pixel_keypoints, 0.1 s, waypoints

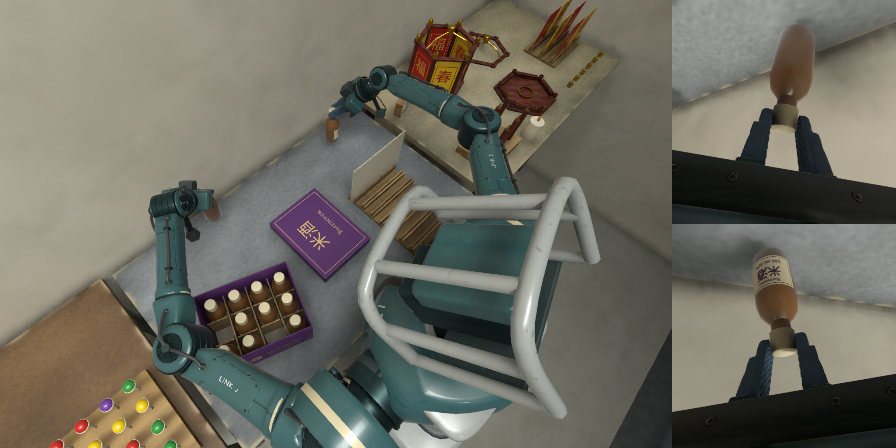R -5 -357 1143, -65 20 73, -26 85 -46, 26. L -363 -80 979, -3 -21 98, -100 -2 -3, 26. Base. Camera 1008, 4 -47 -88

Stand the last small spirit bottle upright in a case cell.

R526297452498322451496330461 L341461447356451454364452453 B500500500
